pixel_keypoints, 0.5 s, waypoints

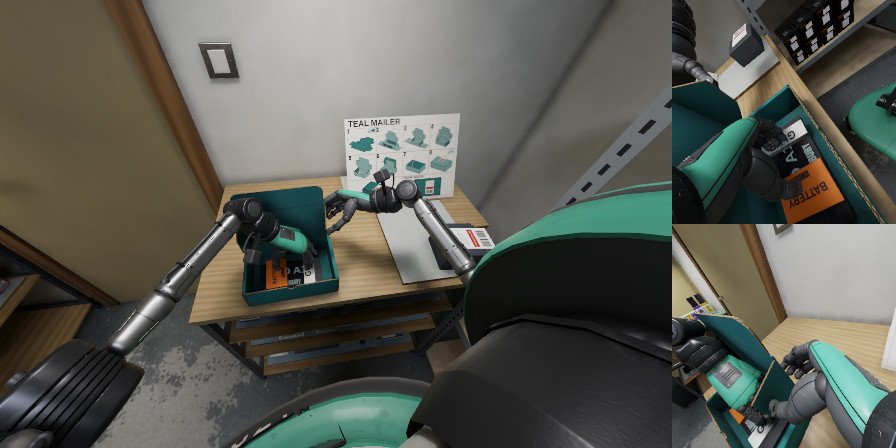R -30 -6 608, -72 68 13, -50 -64 58, 47, tips 13 15 124, 21 77 125, 4 77 125, -12 77 122, -28 79 109. L -118 114 634, -15 69 70, -97 4 -25, 63, tips 15 -8 125, 21 -88 125, 4 -85 125, -13 -85 122, -28 -88 109. Base. Head -29 46. Camera 1418, 1 -68 -73

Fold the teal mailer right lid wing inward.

R512445505484503508474482500t501501500i500498500m500492500r500488500l500490500 L457521508438565502472561508t500500500i500499500m500499501 B500500500
